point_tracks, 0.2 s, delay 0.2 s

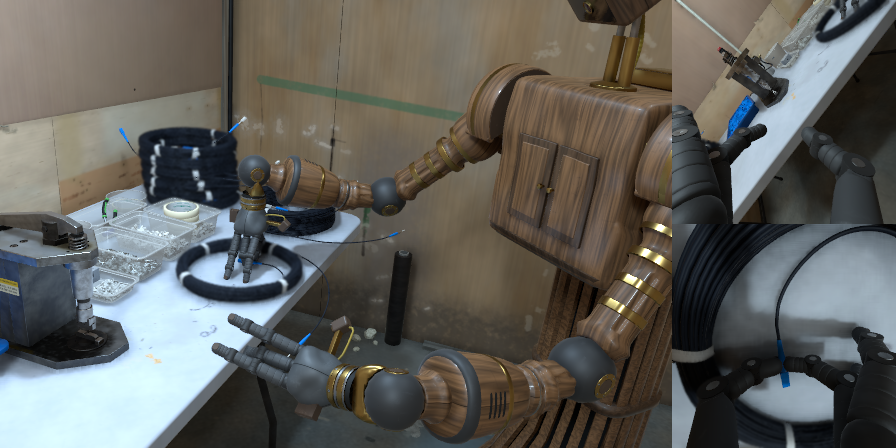R -208 97 1425, -8 94 33, -27 30 -91, 0, tips 0 -11 129, 23 81 143, 0 7 130, -23 86 142. L -114 212 877, -81 -4 59, 45 61 65, 39, tips 0 30 144, 23 -101 131, 0 -28 146, -23 -100 131. Camera 1381, 7 -93 -36
0: (251.8, 216.3, 1.385)
1: (251.7, 261.1, 1.434)
2: (248.4, 264.1, 1.416)
3: (0.000, -0.011, 0.129)
4: (0.023, 0.081, 0.143)
5: (0.000, 0.007, 0.130)
6: (-0.023, 0.086, 0.142)
10: (322.5, 380.2, 0.806)
11: (269.7, 372.8, 0.896)
12: (248.6, 355.0, 0.858)
13: (0.000, 0.030, 0.144)
14: (0.023, -0.101, 0.131)
15: (0.000, -0.028, 0.146)
16: (-0.023, -0.100, 0.131)

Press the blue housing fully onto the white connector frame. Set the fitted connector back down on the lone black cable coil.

0: (251.6, 219.5, 1.382)
1: (253.0, 263.0, 1.438)
2: (247.8, 267.4, 1.413)
3: (0.000, -0.016, 0.129)
4: (0.023, 0.081, 0.144)
5: (0.000, 0.012, 0.131)
6: (-0.023, 0.088, 0.142)
10: (321.7, 380.6, 0.807)
11: (269.1, 373.3, 0.897)
12: (247.8, 355.5, 0.858)
13: (0.000, 0.029, 0.144)
14: (0.023, -0.104, 0.128)
15: (0.000, -0.027, 0.146)
16: (-0.023, -0.103, 0.128)
